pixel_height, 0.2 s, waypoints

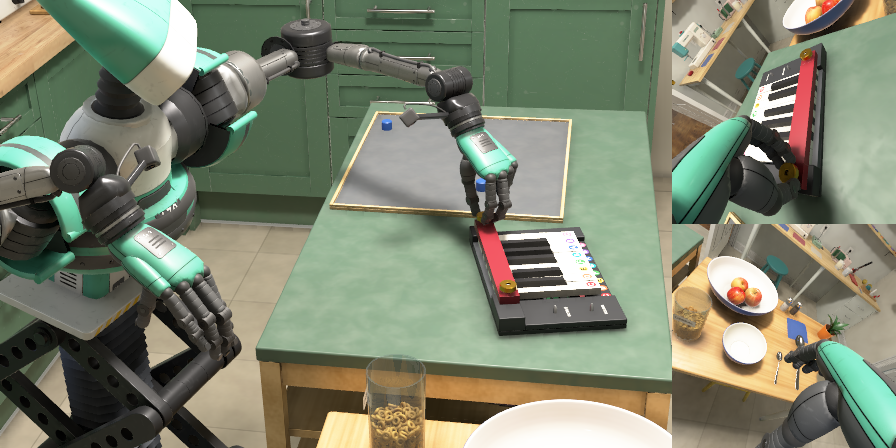R -207 696 1097, 1 100 0, 89 -1 -45, 96, tips 15 -12 123, 21 106 124, 4 106 125, -13 107 122, -28 104 102. L 208 848 1662, 1 100 0, -57 0 82, 17, tips 16 -31 124, 24 -62 125, 7 -64 125, -10 -42 56, -22 -41 51. Base. Camera 915, -2 46 89, 100 4 0

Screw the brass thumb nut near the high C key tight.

R184328218t500500500 L483212065500540501484t499480493i498511496m499510496r500498499l500500500 B500500500
